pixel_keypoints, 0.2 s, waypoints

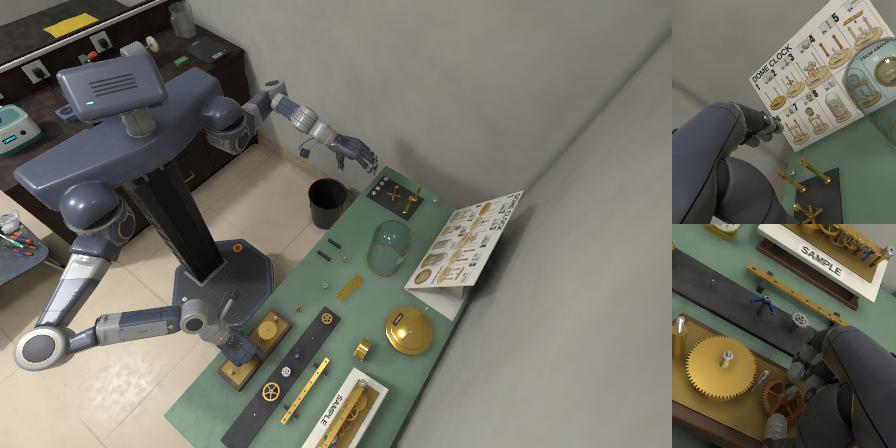R -246 372 1010, 8 44 90, 80 51 -32, 20, tips 18 22 107, 17 70 108, 6 45 62, -10 43 56, -22 42 50. L 70 -180 1124, 34 54 77, -87 -12 47, 96, tips 15 12 123, 21 -106 124, 4 -106 125, -13 -107 122, -28 -104 102. Base. Camera 1108, 7 -53 -85

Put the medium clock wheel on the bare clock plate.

R405677501412676502424691499t500495500i500505500m500500501r500500500l500500500 L508380499 B500500500
